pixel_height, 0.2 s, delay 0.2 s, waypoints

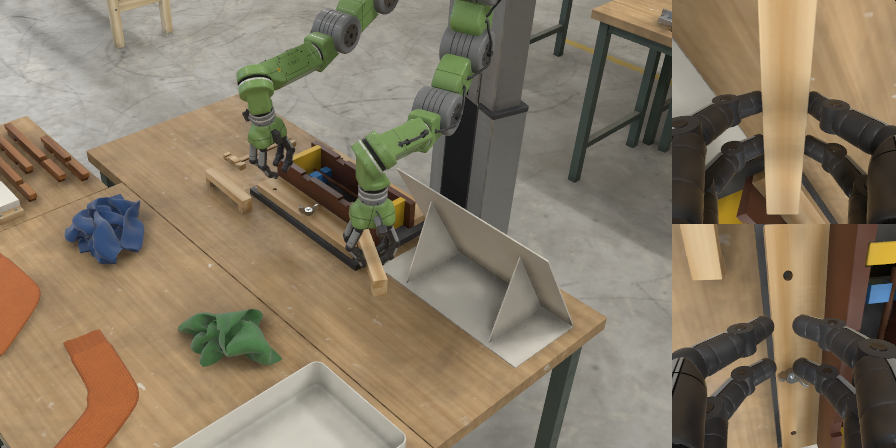R -144 1138 1751, 14 98 12, 76 -18 63, 12, tips 19 -14 146, 18 14 146, -18 14 146, -18 -14 147. L 81 1124 1388, 1 100 -1, -98 0 -18, 24, tips 19 20 146, 18 -20 145, -18 -19 145, -18 20 145. Base. Camera 1273, 0 60 80, 100 -1 0

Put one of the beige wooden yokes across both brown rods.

R236168105490502512501t500500500i500500500m500500500r500500500 L337219169501534500486t500480492i500529487m500530486r500469486 B500500500
